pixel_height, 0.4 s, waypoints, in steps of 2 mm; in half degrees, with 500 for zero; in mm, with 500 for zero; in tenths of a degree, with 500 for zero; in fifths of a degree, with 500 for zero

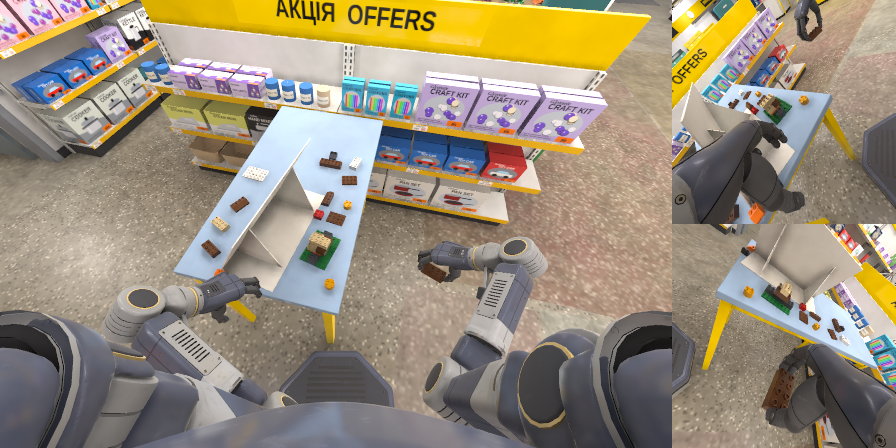R 291 667 279, 0 100 1, -82 0 57, 57, tips 16 11 124, 24 84 125, 7 84 125, -10 43 56, -22 42 51. L -234 618 169, 0 100 0, -71 0 -71, 75, tips 15 -1 124, 24 -92 125, 7 -92 125, -10 -40 66, -21 -39 59. Base. Head 0 56. Camera 1513, 0 83 56, 100 0 0

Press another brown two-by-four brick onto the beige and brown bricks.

R433270422500500500485t503538490i498479497m499481495r500500500l501500501 L240304447500500500499t500500500m500499500r500500499l500500499 B500515476
